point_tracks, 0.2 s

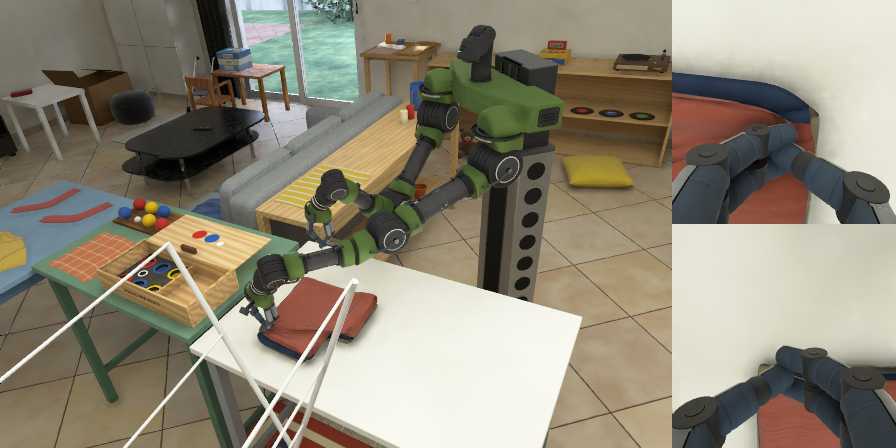R -48 62 1688, 9 85 52, 92 13 -37, 0, tips 0 -2 140, 12 3 146, -12 3 145. L -210 302 1510, 9 85 52, -84 -22 50, 0, tips 0 -1 141, 12 0 144, -12 0 143. Base. Camera 1852, -9 -85 -52
0: (316.7, 210.5, 1.626)
1: (318.0, 241.1, 1.691)
2: (323.4, 242.0, 1.684)
3: (0.000, -0.002, 0.140)
4: (0.012, 0.003, 0.146)
5: (-0.012, 0.003, 0.145)
10: (258.0, 292.8, 1.448)
11: (262.3, 323.0, 1.515)
12: (267.4, 325.2, 1.505)
13: (0.000, -0.001, 0.141)
14: (0.012, 0.000, 0.144)
15: (-0.012, 0.000, 0.143)
base: (0.000, 0.000, 0.000)

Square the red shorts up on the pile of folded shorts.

0: (316.4, 210.7, 1.626)
1: (317.7, 241.4, 1.692)
2: (323.2, 242.2, 1.684)
3: (0.000, -0.006, 0.143)
4: (0.012, 0.006, 0.147)
5: (-0.012, 0.005, 0.147)
10: (258.8, 295.2, 1.454)
11: (263.0, 325.2, 1.521)
12: (268.1, 327.4, 1.511)
13: (0.000, -0.020, 0.129)
14: (0.012, 0.018, 0.133)
15: (-0.012, 0.016, 0.134)
